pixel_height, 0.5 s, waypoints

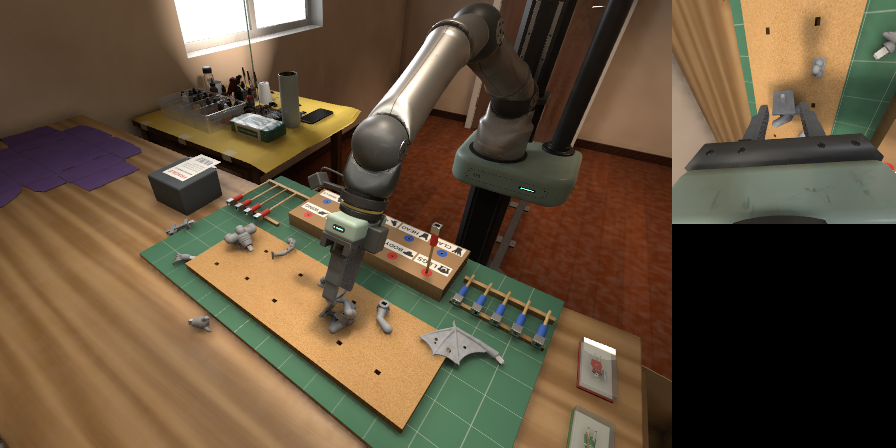R 6 411 372, -24 91 -34, 50 42 76, 44. Base. Camera 491, 0 61 79, 100 0 0

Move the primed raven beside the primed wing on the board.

R340278092 B500500500
